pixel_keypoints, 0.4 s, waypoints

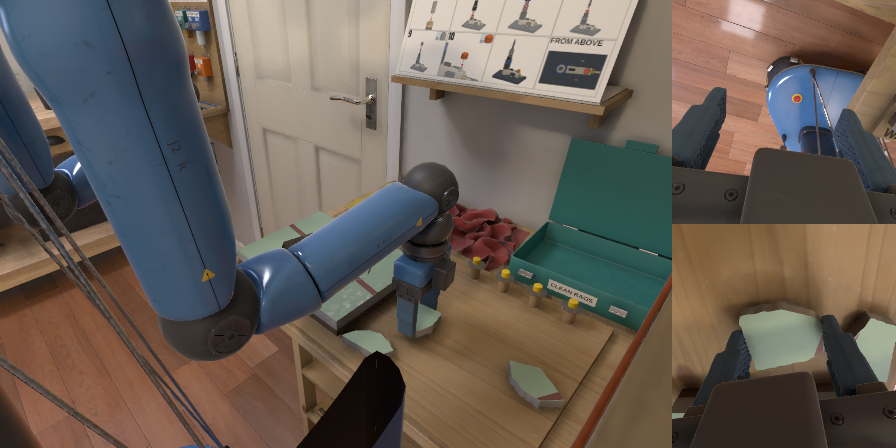R 133 146 673, 3 86 51, -62 41 -67, 63. L -305 -67 945, 4 86 50, 78 29 -56, 94. Base. Camera 1318, -4 -86 -50

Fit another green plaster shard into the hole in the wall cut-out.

R581502474583580477568620476 L355380500 B500500500
